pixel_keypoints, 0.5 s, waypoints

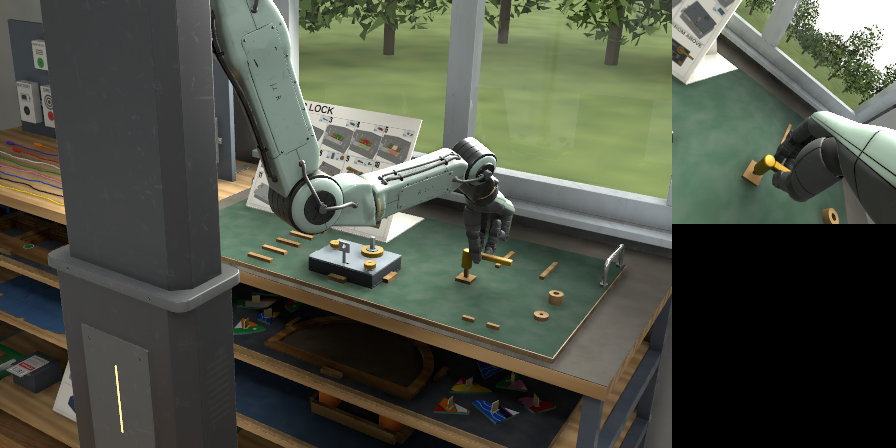R 296 59 1633, -1 93 37, 55 -30 78, 8, tips 19 43 148, 31 69 150, 8 70 149, -14 51 68. Base. Camera 735, 1 -93 -37

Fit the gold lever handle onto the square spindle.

R627423496620508498625504494t504534485i496482492m499485492r500500500
